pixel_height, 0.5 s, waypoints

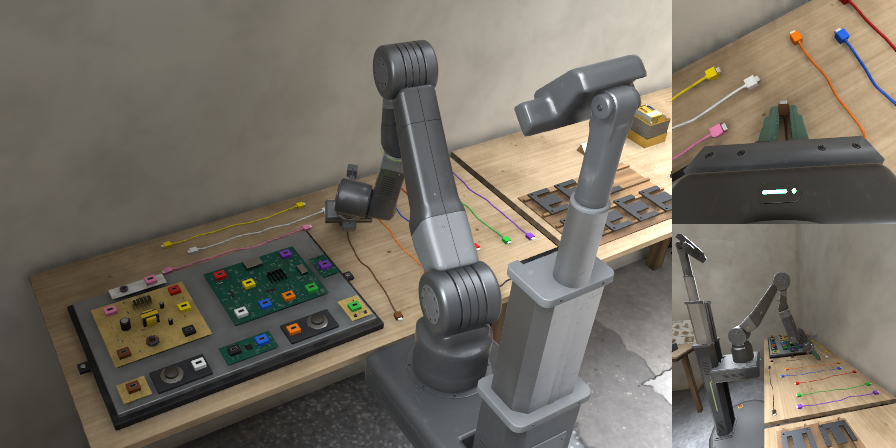R 49 1188 1573, -3 77 64, 100 0 4, 15. Base. Camera 1206, 1 61 80, 100 -2 0

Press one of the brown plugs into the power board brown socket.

R344208055505492492485 B500500500
